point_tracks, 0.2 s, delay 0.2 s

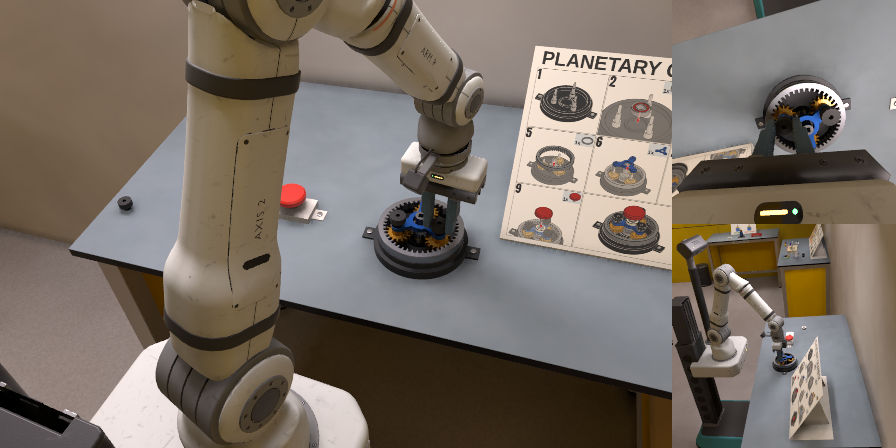R 156 -4 891, 7 71 70, -88 -28 37, 24. Camera 710, -7 -71 -70
0: (443.1, 157.7, 0.807)
1: (452.4, 224.3, 0.883)
2: (424.9, 216.2, 0.899)

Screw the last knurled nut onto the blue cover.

0: (443.3, 154.3, 0.803)
1: (457.7, 222.9, 0.876)
2: (420.5, 212.0, 0.898)
